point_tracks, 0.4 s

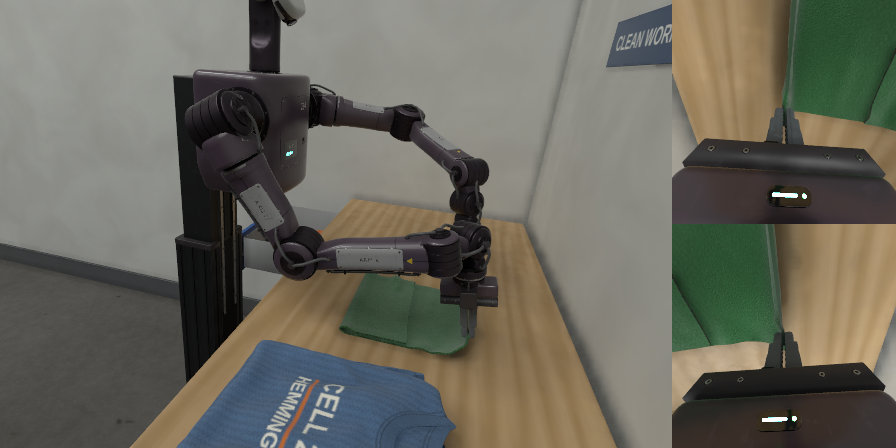R 282 227 873, 9 95 31, 95 1 -31, 4. L 355 142 1105, 10 95 30, -95 0 31, 4. Base. Camera 1372, 7 -93 -36
0: (467.7, 278.8, 0.836)
1: (461.4, 329.1, 0.876)
2: (473.0, 330.1, 0.869)
10: (465.9, 233.7, 1.069)
11: (461.6, 275.3, 1.109)
12: (470.8, 275.6, 1.102)
base: (0.000, 0.000, 0.000)

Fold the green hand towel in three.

0: (444.2, 260.7, 0.837)
1: (448.9, 312.6, 0.872)
2: (458.6, 312.0, 0.865)
10: (447.1, 219.6, 1.072)
11: (451.5, 261.8, 1.105)
12: (459.1, 260.9, 1.098)
